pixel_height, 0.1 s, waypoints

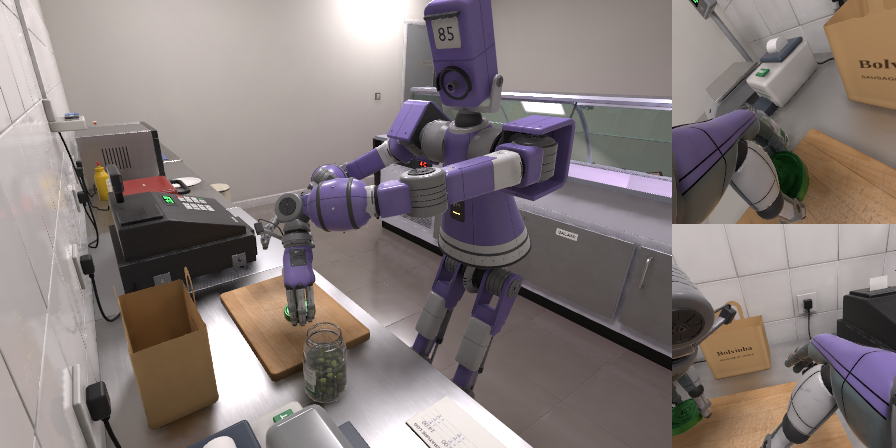R -130 423 909, 2 72 -69, -98 -11 -15, 96, tips 15 -13 123, 21 106 124, 4 107 125, -12 107 121. L -97 491 710, 0 100 0, -17 0 98, 62, tips 15 -7 125, 21 -83 125, 4 -87 126, -13 -82 122. Camera 589, -1 38 93, 100 2 0

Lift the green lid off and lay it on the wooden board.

R287239169503503502500t500499500i500500500m500501500r500500500 L294316075501501500485t500479498i499511499m500507499r501503499
